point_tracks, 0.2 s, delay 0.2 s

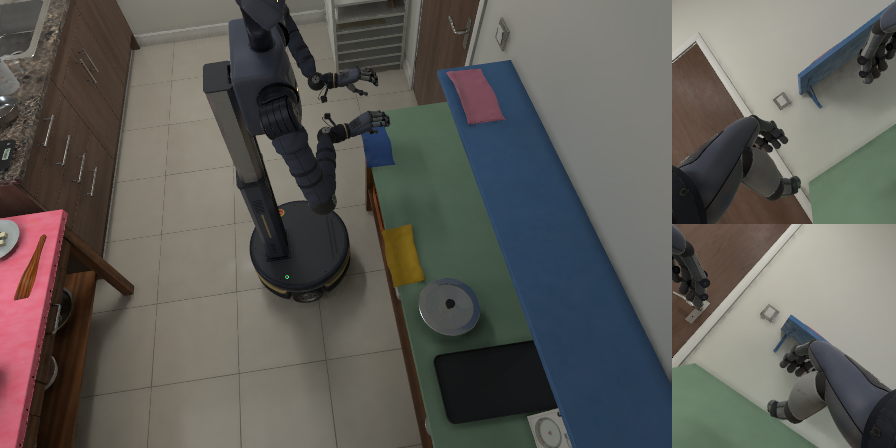R 171 -385 1765, 80 8 59, 52 -58 -63, 53, tips 14 13 125, 21 81 126, 4 81 126, -13 81 121, -28 84 109. L 140 -557 1868, 83 28 47, -55 41 73, 53, tips 15 -13 124, 21 -81 125, 4 -81 125, -13 -81 122, -28 -83 110. Base. Camera 2378, -6 -50 -86
0: (355.2, 117.0, 1.694)
1: (373.8, 130.3, 1.788)
2: (384.7, 116.9, 1.743)
3: (0.014, 0.013, 0.125)
4: (0.021, 0.081, 0.126)
5: (0.004, 0.081, 0.126)
6: (-0.013, 0.081, 0.121)
7: (-0.028, 0.084, 0.109)
10: (345.1, 74.5, 1.811)
11: (363.9, 92.7, 1.895)
12: (374.7, 81.6, 1.842)
13: (0.015, -0.013, 0.124)
14: (0.021, -0.081, 0.125)
15: (0.004, -0.081, 0.125)
16: (-0.013, -0.081, 0.122)
17: (-0.028, -0.083, 0.110)
base: (0.000, 0.000, 0.000)

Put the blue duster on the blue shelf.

0: (351.8, 119.2, 1.724)
1: (370.7, 131.7, 1.817)
2: (381.1, 118.3, 1.771)
3: (0.015, 0.013, 0.125)
4: (0.021, 0.080, 0.126)
6: (-0.013, 0.081, 0.122)
10: (342.3, 77.0, 1.842)
11: (361.4, 94.5, 1.924)
12: (371.7, 83.4, 1.870)
16: (-0.013, -0.082, 0.122)
17: (-0.028, -0.083, 0.109)
